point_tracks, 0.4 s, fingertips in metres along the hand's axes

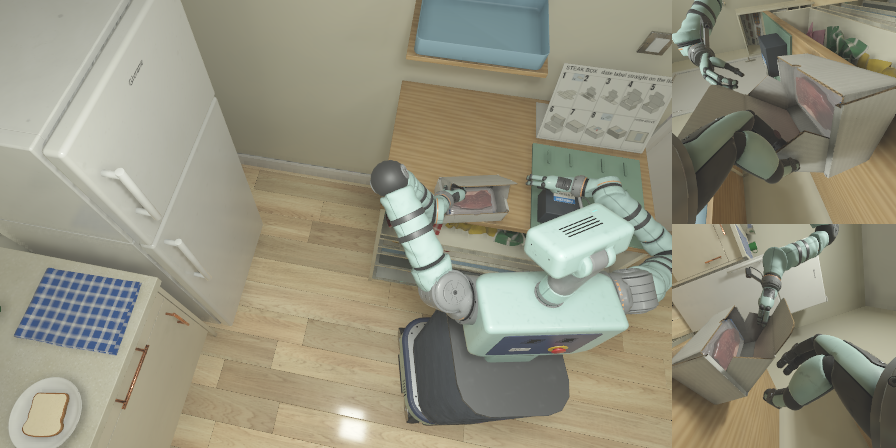R 631 -126 1371, -30 -9 95, -90 -30 -31, 32, tips 13 17 104, 18 62 105, 3 61 105. L 381 -122 1437, -2 -48 88, -100 9 3, 1, tips 11 -25 103, 17 -34 103, 4 -43 101. Base. Camera 2250, -1 -44 -90
0: (564.1, 183.4, 1.256)
1: (540.0, 186.1, 1.379)
2: (527.5, 180.7, 1.363)
3 thumb: (0.013, 0.017, 0.104)
4 index: (0.018, 0.062, 0.105)
5 middle: (0.003, 0.061, 0.105)
10: (459.4, 202.3, 1.332)
11: (446.5, 186.7, 1.438)
12: (452.7, 186.1, 1.437)
13 thumb: (0.011, -0.025, 0.103)
14 index: (0.017, -0.034, 0.103)
15 middle: (0.004, -0.043, 0.101)
base: (0.000, 0.000, 0.000)

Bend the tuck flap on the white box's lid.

0: (572.3, 182.2, 1.254)
1: (539.6, 187.1, 1.370)
2: (530.7, 178.5, 1.346)
3 thumb: (0.013, 0.016, 0.105)
10: (459.2, 202.1, 1.335)
11: (446.4, 186.5, 1.440)
12: (452.4, 186.0, 1.440)
13 thumb: (0.016, -0.049, 0.094)
14 index: (0.014, -0.015, 0.090)
